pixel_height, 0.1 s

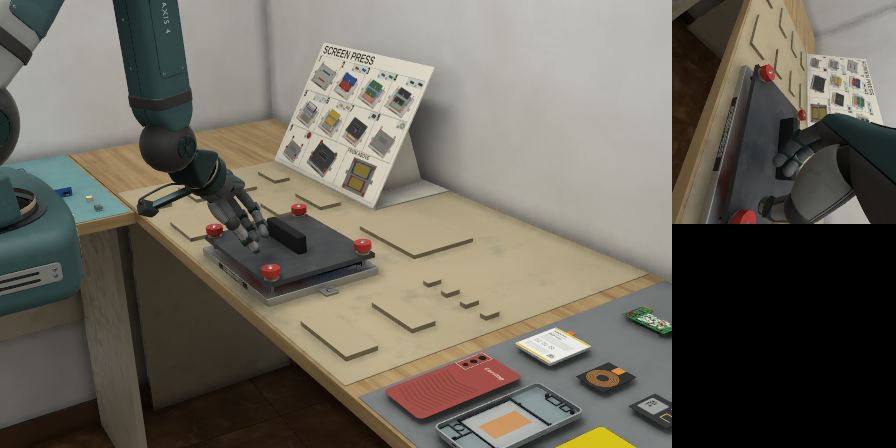R -142 479 1179, 49 87 -1, 6 -2 100, 34, tips 15 22 124, 24 72 125, 6 71 125. Base. Camera 568, -1 36 93, 100 3 0

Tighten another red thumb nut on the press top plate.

R240227090500488500499t500501500i500499500m500500500 B500500500
